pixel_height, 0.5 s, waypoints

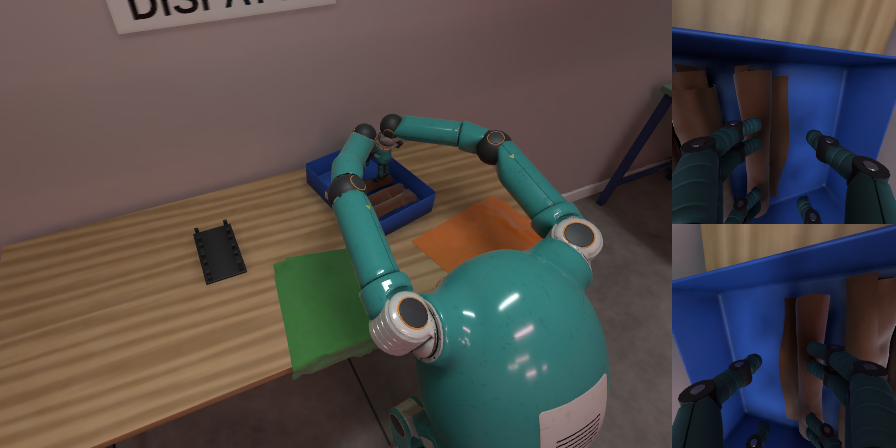R 135 907 1131, -17 94 29, 51 33 -79, 49, tips 0 -33 145, 12 33 147, -12 33 147. L 48 907 1075, -18 94 28, -52 -33 79, 48, tips 0 33 145, 12 -32 147, -12 -32 147. Base. Camera 977, 1 72 69, 100 -1 0

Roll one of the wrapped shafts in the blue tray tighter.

R373175055499500499499t500500500i500500500m500500500 L349185055499500499501t500500500i500500500m500499500 B500500500
